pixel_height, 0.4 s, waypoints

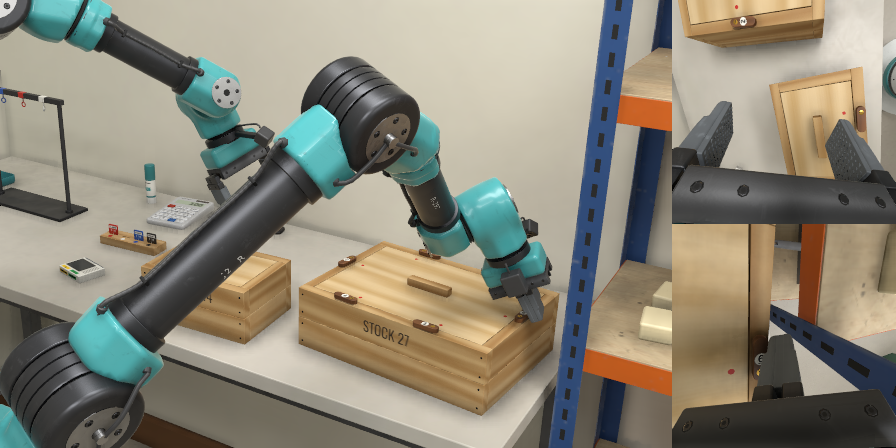R 329 672 1312, 47 88 -2, 84 -46 -29, 0. L -136 560 1525, 42 90 -6, -72 30 -63, 94. Camera 801, 1 38 93, 100 -2 0

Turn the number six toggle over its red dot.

R528302130500500500500 L251191241
